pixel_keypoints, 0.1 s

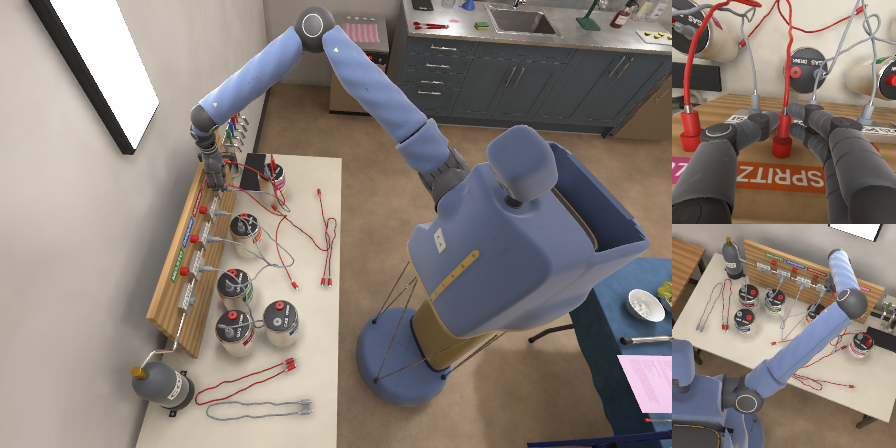R -458 -166 1378, -2 57 82, 1 82 -57, 9, tips 0 -17 176, 15 13 178, -15 17 178. Base. Camera 1460, 6 -57 -82

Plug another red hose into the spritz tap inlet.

R377405499385434497384439501t500524488i500481491m500480491 B500500500
